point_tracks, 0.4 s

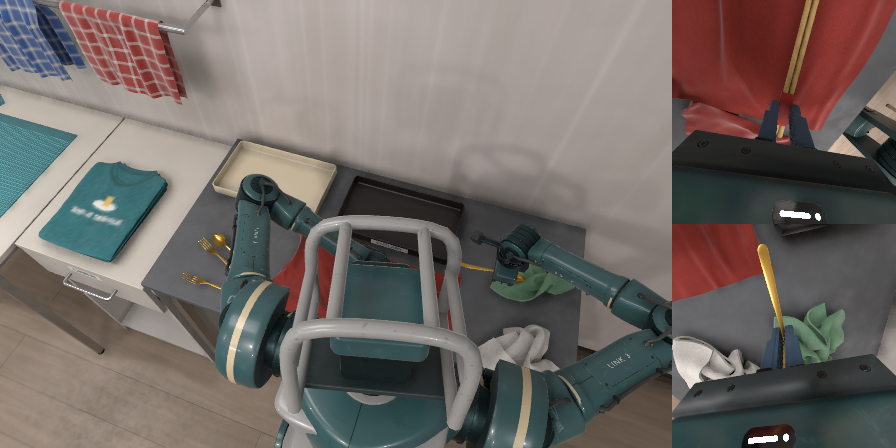R 412 120 1127, 10 39 92, 32 -88 34, 5. L 89 213 1150, 2 55 83, -23 82 -53, 16. Base. Camera 1122, -3 -56 -83
0: (509.7, 255.1, 1.017)
1: (496.4, 275.0, 1.123)
2: (498.3, 265.9, 1.131)
10: (371.6, 285.0, 1.050)
11: (368.2, 311.6, 1.141)
12: (370.8, 298.9, 1.160)
base: (0.000, 0.000, 0.000)

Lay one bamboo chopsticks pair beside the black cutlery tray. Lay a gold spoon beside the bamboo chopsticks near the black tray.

0: (507.2, 260.0, 1.010)
1: (494.1, 279.6, 1.115)
2: (495.7, 270.5, 1.124)
10: (378.6, 287.3, 1.051)
11: (374.6, 312.7, 1.143)
12: (377.3, 301.9, 1.159)
